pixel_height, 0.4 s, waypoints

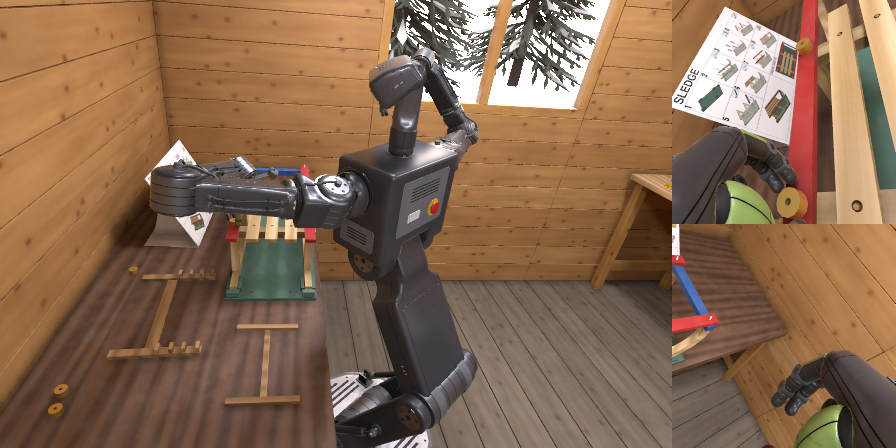R 221 352 1487, 0 100 0, -58 0 81, 34, tips 15 22 125, 24 71 126, 6 72 126, -10 40 66, -22 39 60. L -265 610 1095, -1 100 0, 55 0 -83, 31, tips 15 -24 124, 24 -70 125, 6 -70 126, -10 -40 66, -22 -39 60. Base. Camera 831, 4 48 87, 100 -7 0

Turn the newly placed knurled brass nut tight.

R389113479500500500501t500500500i500500500m500500500r500500500l500500499 L233218222500403499501t500501500i500500500m500500500r500500500l500500500 B500500500
